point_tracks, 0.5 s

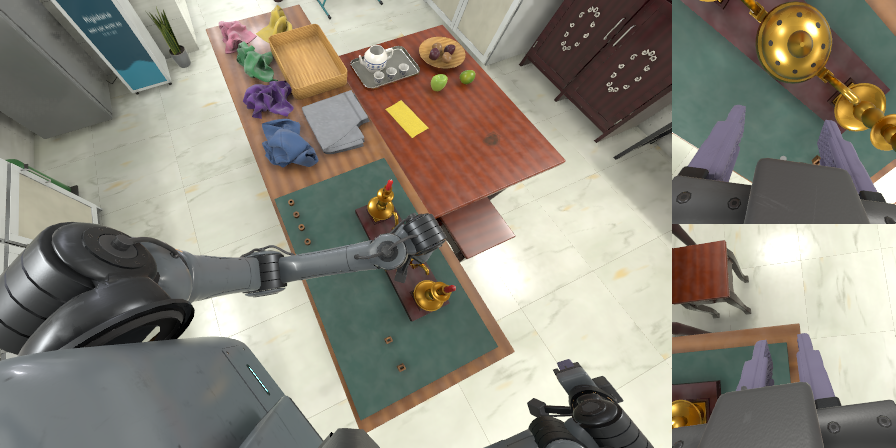R 531 336 579, 50 6 86, 46 83 -32, 26. L 193 75 725, 7 26 96, 80 56 -21, 71. Base. Camera 978, 0 -37 -93
0: (589.5, 400.9, 0.475)
1: (563.2, 361.9, 0.586)
2: (578.7, 382.8, 0.571)
10: (412.9, 241.4, 0.609)
11: (417.4, 259.0, 0.715)
12: (389.7, 240.5, 0.734)
base: (0.000, 0.000, 0.000)

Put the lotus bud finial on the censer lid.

0: (589.4, 400.8, 0.475)
1: (563.2, 361.8, 0.586)
2: (578.7, 382.7, 0.571)
10: (400.9, 258.7, 0.557)
11: (410.9, 269.7, 0.665)
12: (381.5, 249.4, 0.683)
